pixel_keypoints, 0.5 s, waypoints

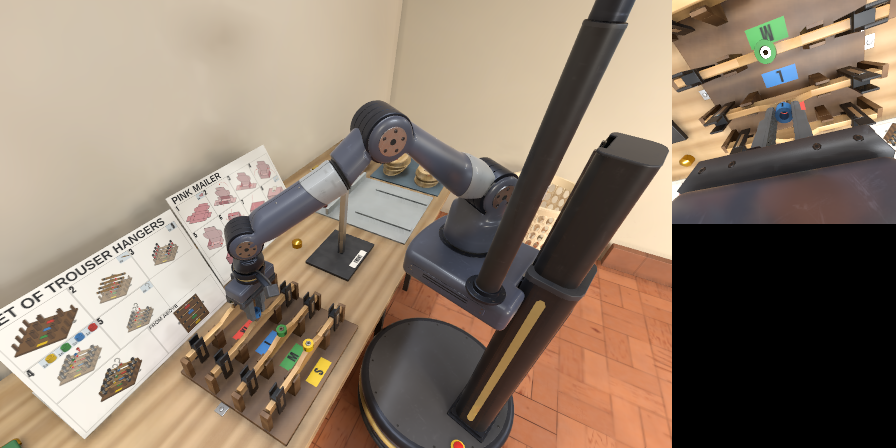R -191 207 799, -4 80 60, -49 51 -71, 23. Base. Camera 776, 4 -80 -60

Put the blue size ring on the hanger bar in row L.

R415579509422628498417636519
